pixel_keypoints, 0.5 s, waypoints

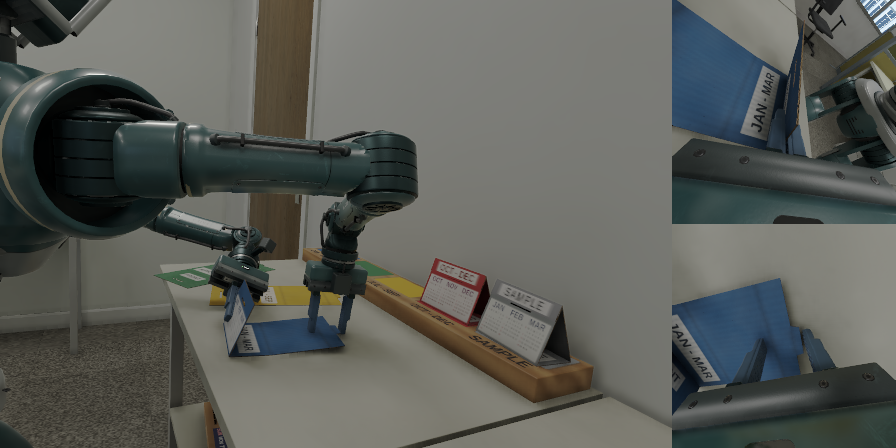R -17 196 876, -17 98 12, 94 12 32, 50. L -196 171 859, 1 61 -79, -85 -41 -34, 1. Base. Camera 340, 7 -99 -15

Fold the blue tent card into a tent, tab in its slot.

R484562487462654492497652491 L405568500392632501400635499 B500500500
